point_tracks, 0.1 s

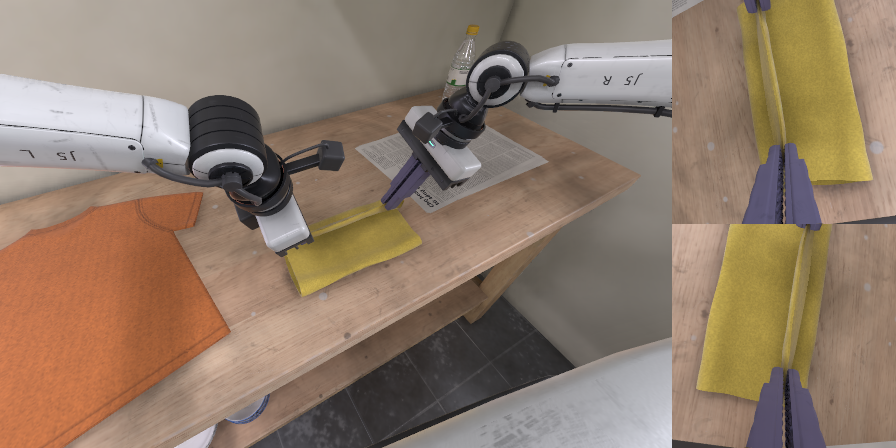R 105 -44 541, -35 52 78, -45 -82 35, 4. L -56 18 484, 15 33 93, 41 84 -36, 4. Base. Head -18 48. Camera 594, 0 -67 -74
0: (427.7, 155.3, 0.447)
1: (393.3, 204.8, 0.536)
2: (386.7, 194.9, 0.545)
10: (279.0, 205.9, 0.373)
11: (304.7, 239.1, 0.480)
12: (299.6, 227.4, 0.489)
base: (0.000, 0.000, 0.000)
head: (-0.315, 0.838)

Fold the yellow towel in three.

0: (430.7, 163.0, 0.448)
1: (394.6, 209.3, 0.539)
2: (389.2, 200.9, 0.545)
10: (282.8, 215.7, 0.373)
11: (306.7, 244.4, 0.482)
12: (302.4, 234.4, 0.489)
